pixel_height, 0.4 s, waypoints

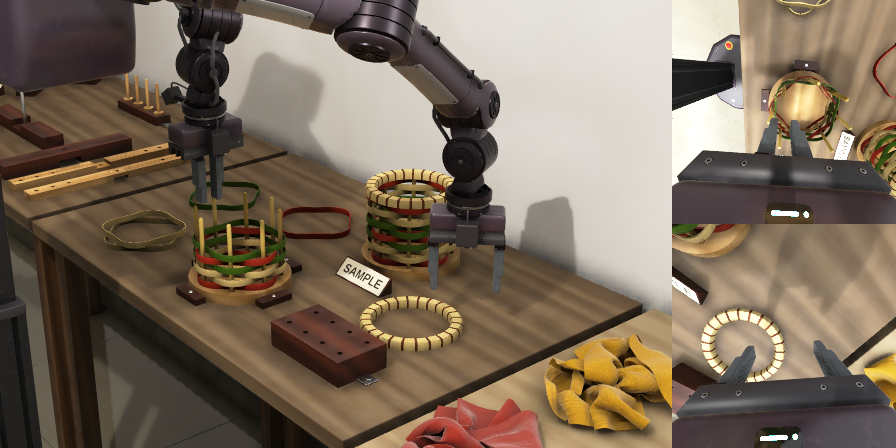R 193 751 1549, 0 100 0, 99 0 -12, 84. L -208 651 1675, 0 100 0, 79 0 62, 18. Base. Camera 821, 0 39 92, 100 1 0

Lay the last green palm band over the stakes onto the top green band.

R464281070 L199172152500532499500 B500500500
